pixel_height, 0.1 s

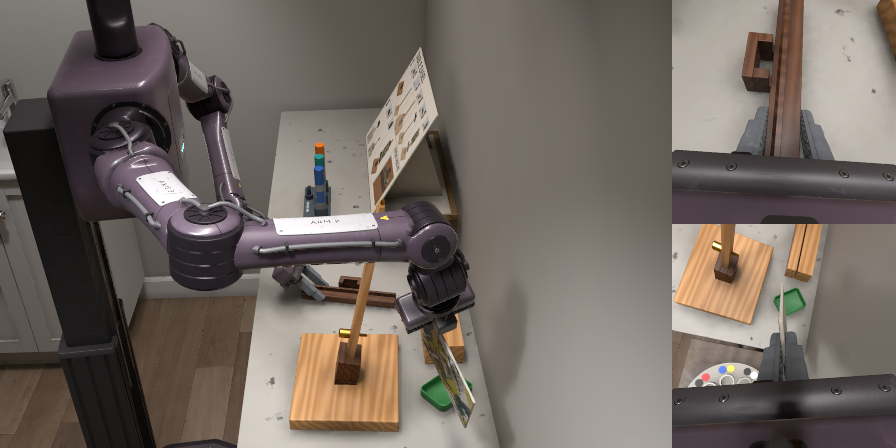R 126 834 974, 6 84 54, 93 -24 27, 3. L -79 1139 1450, 69 71 -14, -21 0 -98, 33. Base. Camera 1161, -2 55 84, 100 4 0

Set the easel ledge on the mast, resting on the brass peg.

R433320328500500500497 L320283042499501500467 B500500500
